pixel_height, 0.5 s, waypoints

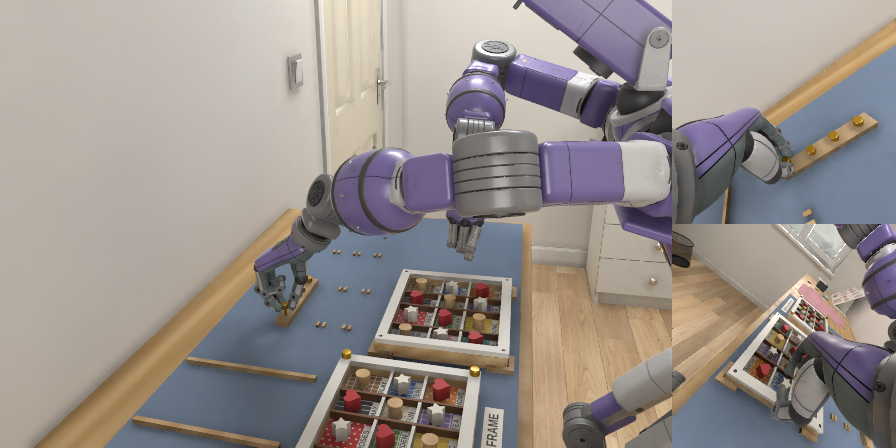R 219 453 962, -4 100 -1, -28 -2 -96, 12, tips 17 28 107, 17 66 108, 7 44 74, -10 40 66. L -109 486 882, 1 100 1, 96 0 -29, 5, tips 15 -37 124, 24 -57 125, 6 -57 125, -10 -40 61. Base. Camera 531, -2 37 93, 100 5 0

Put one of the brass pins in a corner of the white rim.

R468252086501500495499t500500500i500500500m500500500r500500500 L293285082500514500495t501490497i499505498m500506497r500499496 B500500500
